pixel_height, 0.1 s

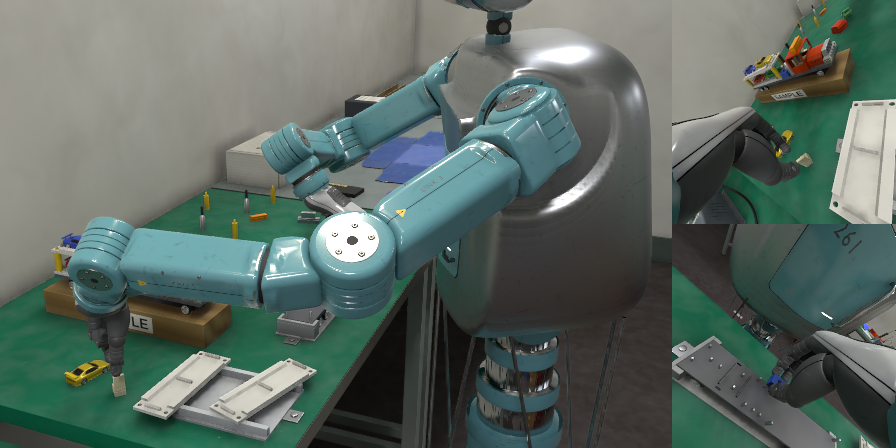R 23 525 1192, 0 100 0, 93 0 -37, 10, tips 15 33 124, 24 58 126, 6 59 125. L -298 531 872, 0 100 0, 50 0 -87, 9, tips 15 -30 124, 15 -64 125, 6 -44 74. Base. Camera 589, 0 36 93, 100 -1 0

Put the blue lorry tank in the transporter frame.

R346261062500499499490t501514496i499493498m500494497 L112358058500500500501t500500500i499500500m500500500 B500500500
